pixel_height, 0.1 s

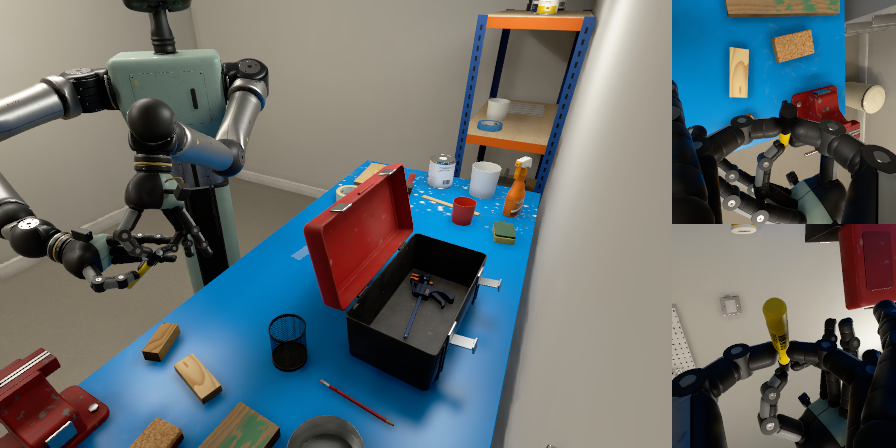R -359 438 559, 95 16 -26, 26 -1 97, 5, tips 0 -14 129, 23 78 145, 0 9 132, -23 78 145. L -319 393 548, -3 90 -43, -63 -35 -69, 6, tips 0 14 129, 23 -89 140, 0 -9 131, -23 -77 145. Camera 714, 0 51 86, 100 0 0

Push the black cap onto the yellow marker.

R142270281500500500495t500508496i500500499m500488493r500501500 L154255322500500500494t500492495i500499500m500510494r500499500
